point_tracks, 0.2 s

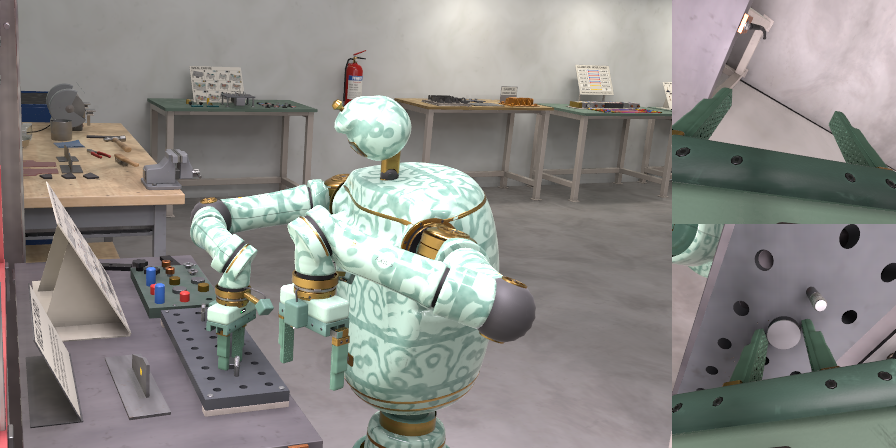R -209 267 1666, -7 97 25, -41 20 -89, 40. L -38 220 1292, -5 97 25, 66 22 -72, 110. Base. Camera 728, 6 -97 -25
0: (231.6, 300.8, 1.637)
1: (237.2, 353.0, 1.693)
2: (221.4, 363.3, 1.640)
10: (313.6, 292.2, 1.262)
11: (338.0, 381.4, 1.245)
12: (283.8, 352.4, 1.339)
base: (0.000, 0.000, 0.000)

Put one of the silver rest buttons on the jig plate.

0: (232.0, 301.1, 1.637)
1: (238.5, 352.7, 1.696)
2: (220.6, 364.3, 1.636)
10: (313.6, 292.1, 1.263)
11: (338.1, 381.3, 1.245)
12: (283.9, 352.3, 1.339)
